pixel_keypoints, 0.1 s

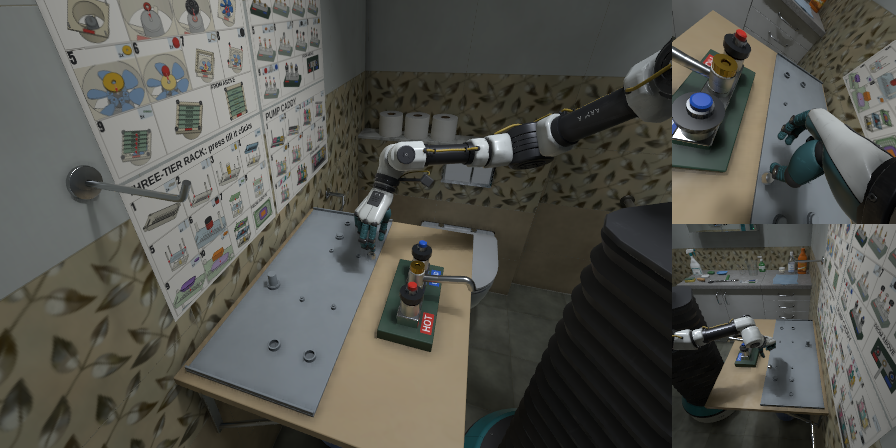R 106 47 907, 3 83 55, -61 45 -65, 38, tips 15 20 124, 23 73 125, 6 73 125, -10 40 66, -21 39 60. Base. Camera 638, -3 -84 -55

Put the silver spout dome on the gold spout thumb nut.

R536467546540514545529532540t500500500r500499499l500500500 B500500500
